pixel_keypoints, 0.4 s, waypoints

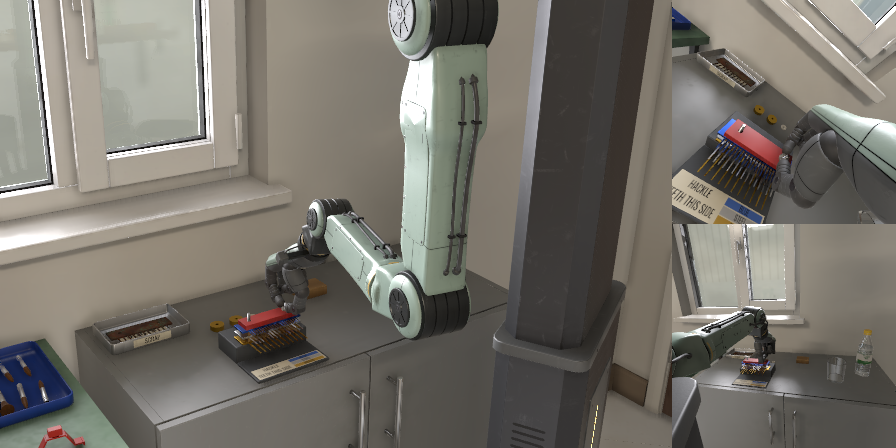R -98 170 1682, -1 93 37, -57 -31 76, 3, tips 22 41 129, 24 72 131, 8 54 76, -13 52 68. Base. Camera 1653, 2 -93 -36

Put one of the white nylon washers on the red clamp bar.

R449543501454630498446622501t500496500i500505500m500499507r500498505 B500500500
